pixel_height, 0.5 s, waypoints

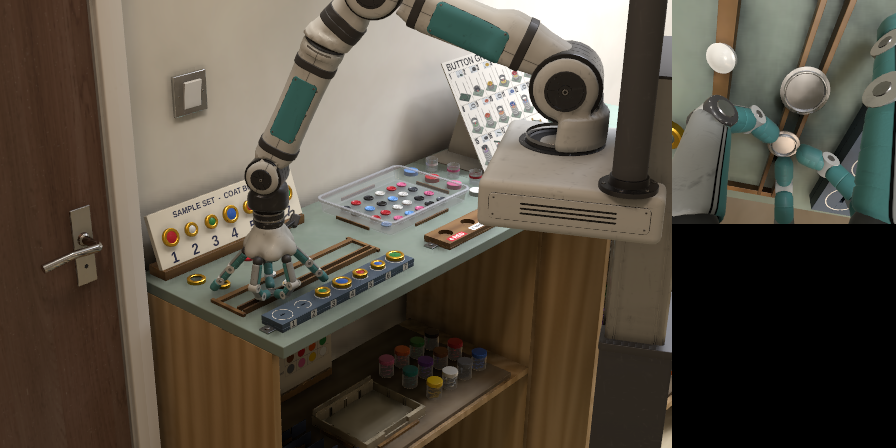R -132 944 1826, 0 100 0, 16 0 -99, 24, tips 0 -21 132, 108 -35 134, 11 16 132, -12 16 132, -107 -35 134. Base. Camera 955, 0 40 92, 100 1 0

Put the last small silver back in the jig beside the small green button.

R275280043500528500485t500503498i491503507m499497498r502498498l510503506 B500500500
